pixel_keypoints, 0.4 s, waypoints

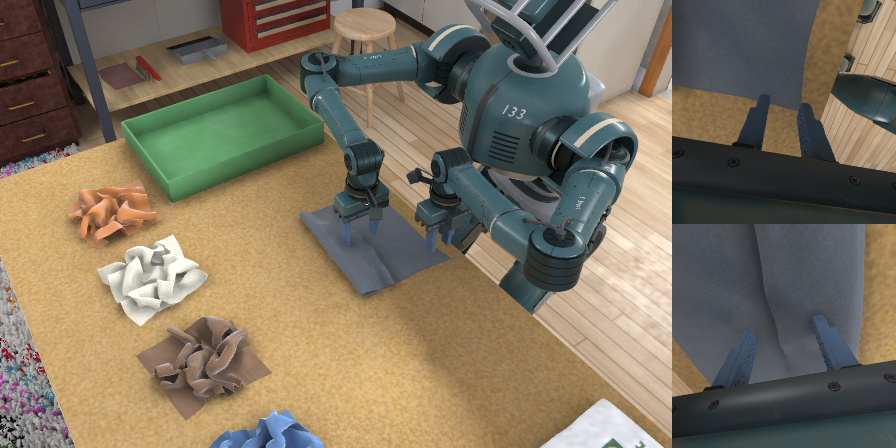R 52 20 1386, -1 72 69, -86 35 -37, 59. L 220 39 1345, 0 73 69, 86 -35 37, 30. Base. Camera 999, 1 -73 -69

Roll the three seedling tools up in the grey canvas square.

R521454498 B500500500
